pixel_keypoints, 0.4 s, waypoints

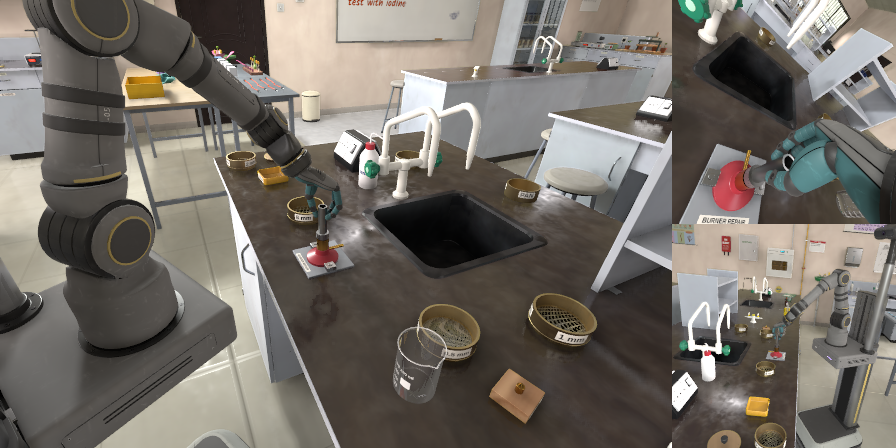R -28 -23 767, -3 86 51, 100 4 0, 12, tips 14 25 104, 20 50 105, 5 50 105. Camera 503, 2 -85 -52

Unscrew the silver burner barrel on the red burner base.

R487403497482483491490480504t500515495i499495498m500495498
